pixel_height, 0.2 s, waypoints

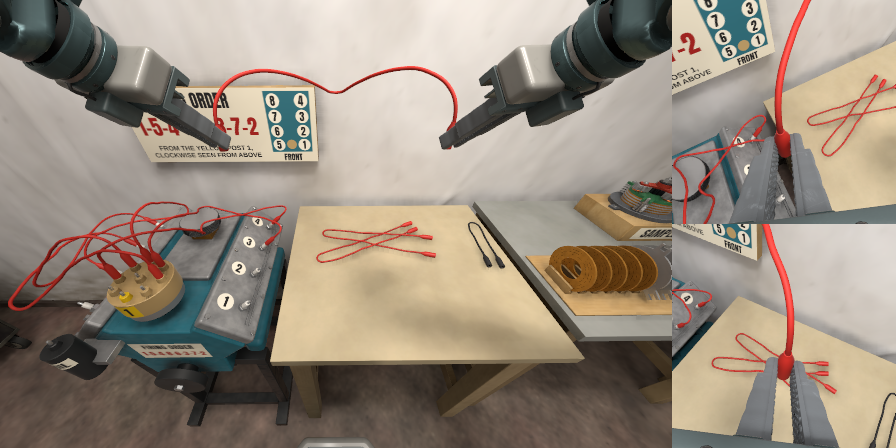R 202 143 394, -24 71 66, 94 0 34, 14. L -206 143 394, 24 71 67, 94 0 -34, 14. Base. Head 0 40. Camera 573, 0 65 76, 100 0 0

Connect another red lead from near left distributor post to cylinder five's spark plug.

R452138431500500500486 L214138431500500499486 B475549500 E500500
